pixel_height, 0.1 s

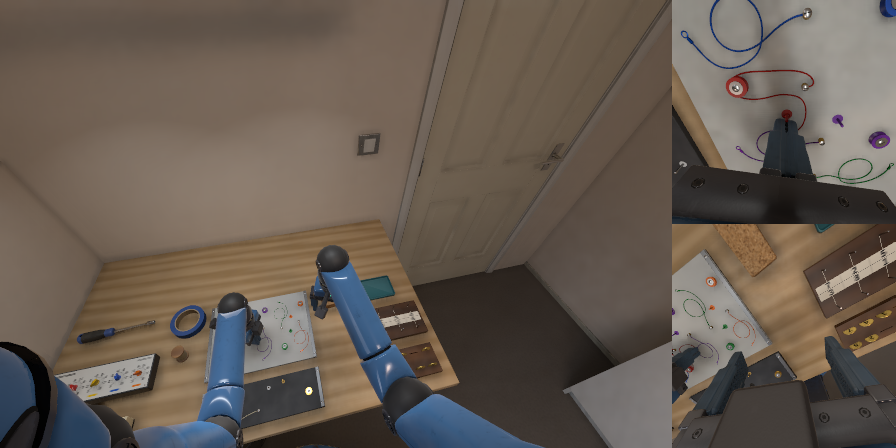R -8 727 384, 0 100 0, 99 0 -13, 94. L -269 903 360, 7 100 -1, 14 0 99, 2. Base. Camera 927, 0 70 71, 100 0 0

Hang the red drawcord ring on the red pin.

R332306200 L254339023500500500512 B500500500
